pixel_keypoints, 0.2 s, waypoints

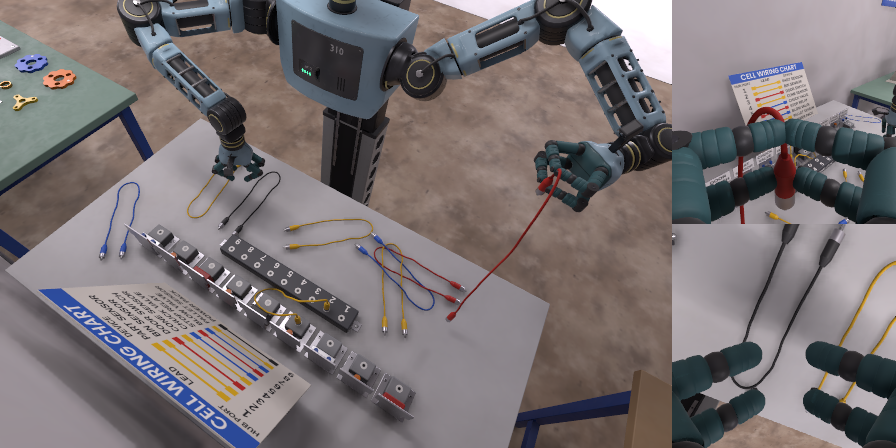R -269 -133 1023, -7 54 84, -100 -6 -4, 25, tips 19 -21 109, 19 21 109, -19 21 109, -19 -21 109. L 346 -73 599, -95 28 -15, -32 -81 50, 0, tips 19 6 108, 19 -5 107, -19 -11 108, -19 13 108. Base. Camera 930, 6 -54 -84

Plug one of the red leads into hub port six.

R398384500414430500395428500t500499500i500500500m500500500r500500500 L764407501700426502709442498t500491493i500512489m500514489r500486490 B500500500
